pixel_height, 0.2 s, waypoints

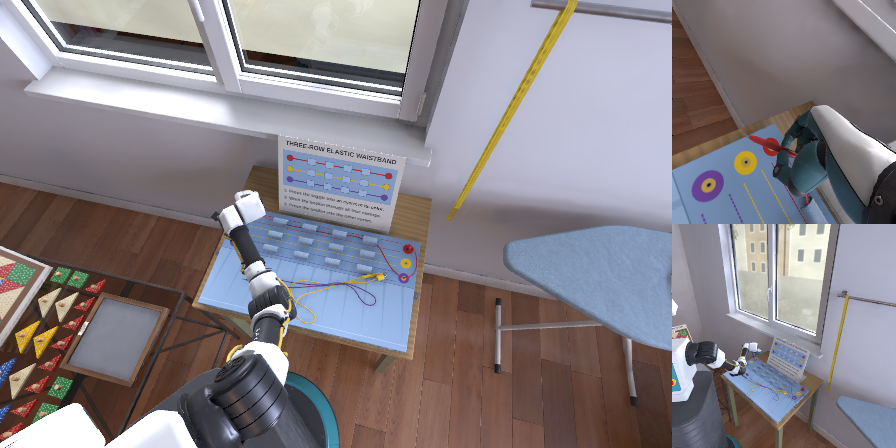R -327 1067 630, -12 99 0, -35 -4 94, 0, tips 18 36 106, 19 55 108, 6 44 64, -10 41 57, -22 41 52. Base. Camera 1118, -1 88 48, 100 1 0

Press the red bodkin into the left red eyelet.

R242209068506489486501t501506497i501494497m500502499r500500500l500501499
